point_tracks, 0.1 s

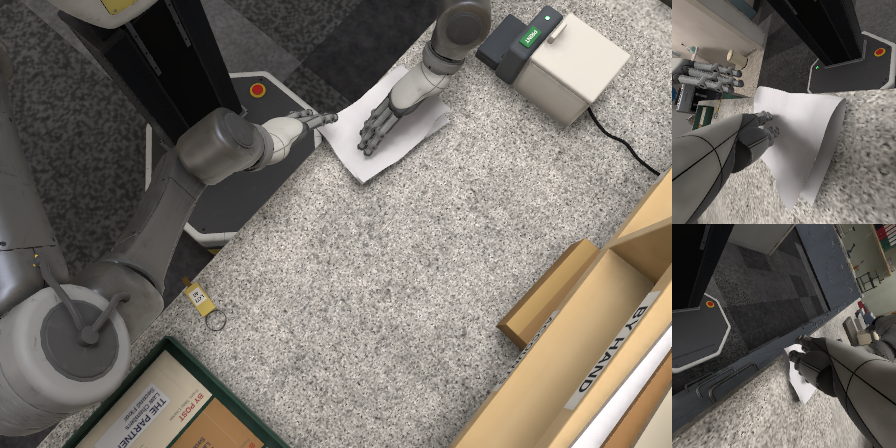R -71 -88 921, 24 52 82, 40 -82 40, 38, tips 30 105 101, 29 155 104, 5 162 114, -19 157 105. L 157 -178 993, 37 49 79, 92 -32 -22, 39, tips 30 -105 101, 29 -155 105, 4 -165 110, -19 -156 105. Camera 953, -1 -23 -97
0: (268.1, 122.5, 0.822)
1: (284.8, 184.3, 0.909)
2: (299.7, 156.9, 0.933)
3: (0.030, 0.105, 0.101)
4: (0.029, 0.155, 0.104)
5: (0.005, 0.162, 0.114)
6: (-0.019, 0.157, 0.105)
10: (404.7, 77.2, 0.898)
11: (438.3, 118.0, 0.986)
12: (406.9, 130.0, 0.999)
13: (0.030, -0.105, 0.101)
14: (0.029, -0.155, 0.105)
15: (0.004, -0.165, 0.110)
16: (-0.019, -0.156, 0.105)

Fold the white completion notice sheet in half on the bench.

0: (269.1, 123.6, 0.837)
1: (285.7, 184.1, 0.924)
2: (300.4, 157.0, 0.947)
4: (0.029, 0.154, 0.104)
5: (0.005, 0.166, 0.109)
10: (404.5, 77.3, 0.898)
11: (438.2, 118.0, 0.986)
12: (406.8, 130.0, 0.999)
13: (0.030, -0.104, 0.101)
14: (0.029, -0.155, 0.104)
